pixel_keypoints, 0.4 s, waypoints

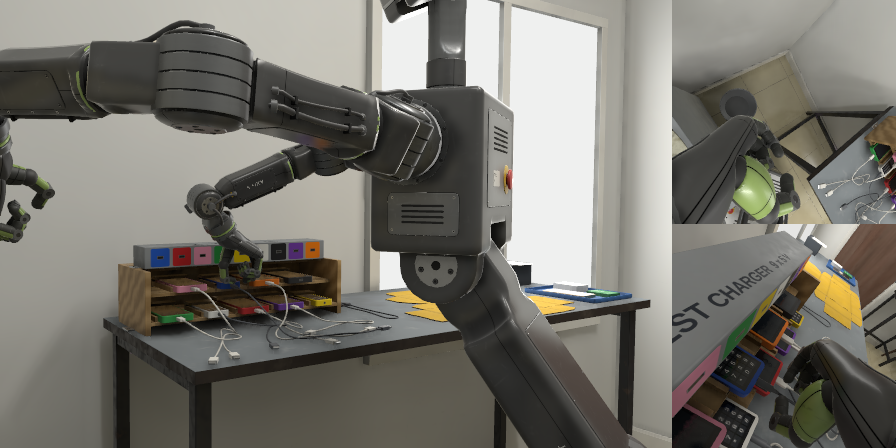R -218 139 1462, -10 98 16, 79 -2 61, 8, tips 17 31 107, 18 64 108, 7 43 74, -10 40 66, -21 39 59. L -403 -7 872, 42 39 82, 64 -77 3, 12, tips 17 -28 106, 17 -66 107, 6 -43 74, -10 -40 66, -22 -39 60. Base. Camera 303, 1 -100 -5

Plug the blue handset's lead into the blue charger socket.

R415507486404587483417585487t500499500i500500500m500500500r500500500l500500500 L132432500209479500195502500t500500500i500500500m500500500r500500500l501500499 B500500500
